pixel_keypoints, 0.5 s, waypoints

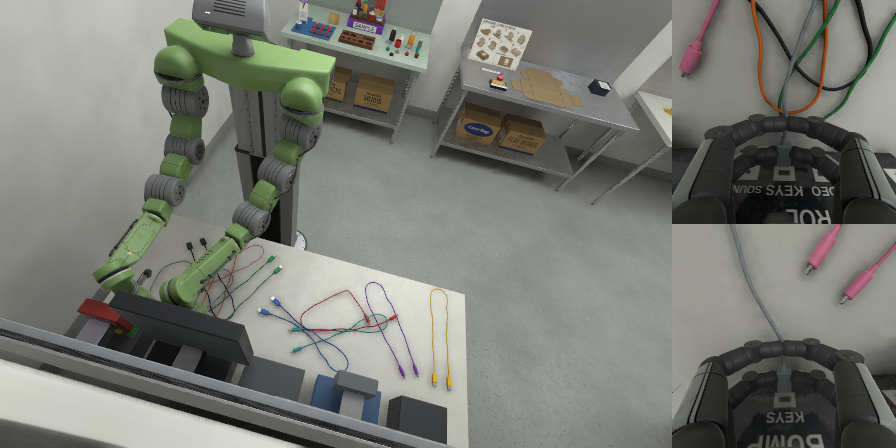R -644 291 1034, -14 61 78, 97 26 -2, 0, tips 18 -6 129, 18 4 129, -18 13 130, -18 -14 130. L -468 339 1028, -16 62 77, 96 27 -2, 0, tips 18 7 131, 18 -4 130, -18 -13 130, -18 14 130. Base. Camera 1124, 14 -57 -81

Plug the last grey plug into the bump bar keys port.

R294612490304632491310634491t500520483i500469470m500467472r500534471 L351634492362656491356654491t500478479i500532468m500534471r500466471
